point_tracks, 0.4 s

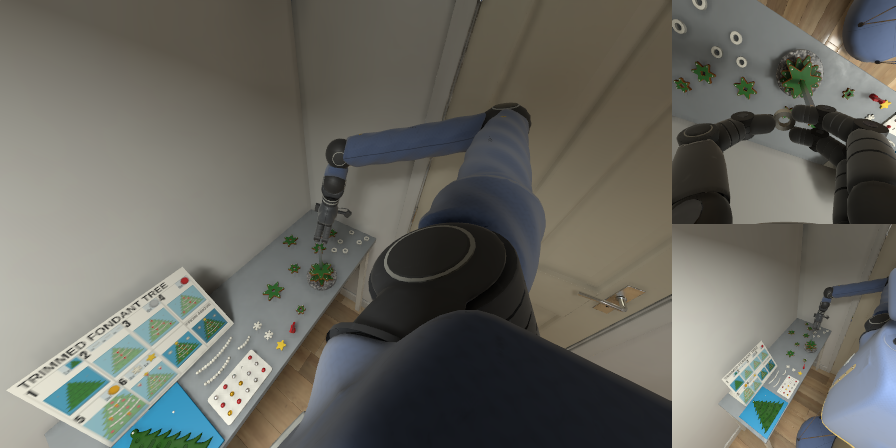R -53 46 919, -18 70 69, -18 67 -72, 17, tips 0 -22 158, 15 18 160, -15 17 160. Base. Head -55 43. Camera 899, 0 -73 -68
0: (326.6, 212.8, 0.836)
1: (323.0, 231.1, 0.932)
2: (321.0, 237.4, 0.905)
3: (0.000, -0.022, 0.158)
4: (0.015, 0.018, 0.160)
5: (-0.015, 0.017, 0.160)
base: (0.000, 0.000, 0.000)
head: (-0.966, 0.743)

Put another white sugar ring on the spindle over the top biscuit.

0: (320.3, 218.8, 0.803)
1: (317.9, 237.8, 0.897)
2: (315.5, 241.5, 0.882)
3: (0.000, -0.018, 0.157)
4: (0.015, 0.014, 0.158)
5: (-0.015, 0.013, 0.158)
